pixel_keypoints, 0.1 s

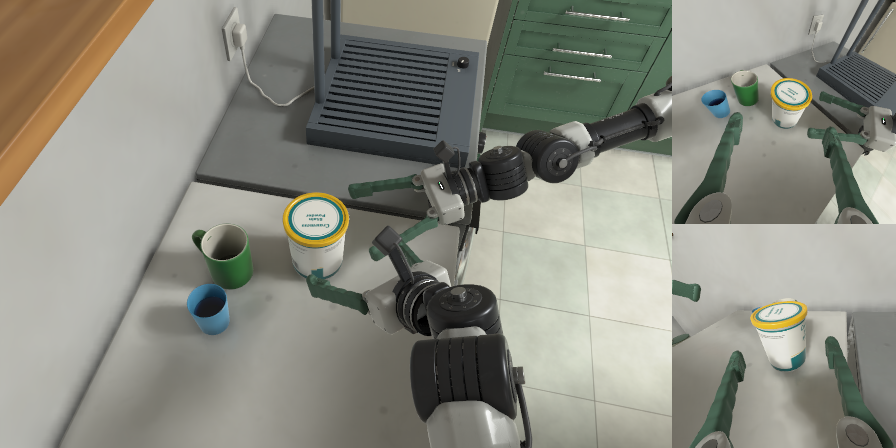R 51 -6 978, -94 33 5, -24 -77 59, 124. L 30 59 812, -43 -21 88, 85 -42 32, 124. Camera 865, 0 -61 -80

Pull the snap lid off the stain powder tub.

R590463502 L564599500
